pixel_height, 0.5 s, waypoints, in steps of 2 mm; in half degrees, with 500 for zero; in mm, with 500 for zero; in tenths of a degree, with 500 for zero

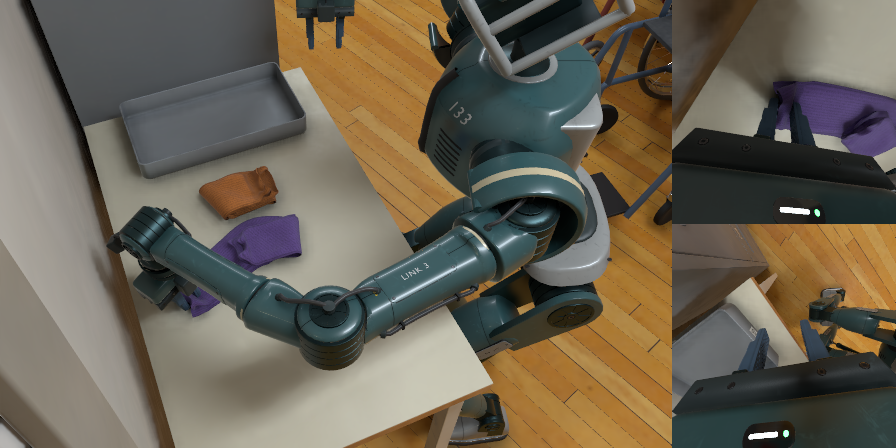R -23 866 1137, -1 100 0, 100 1 7, 45. L -247 970 595, 8 99 11, 58 -14 80, 18. Base. Camera 1784, 0 79 61, 100 0 0

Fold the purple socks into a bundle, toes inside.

R324040459 L189294406500501499482 B500500500
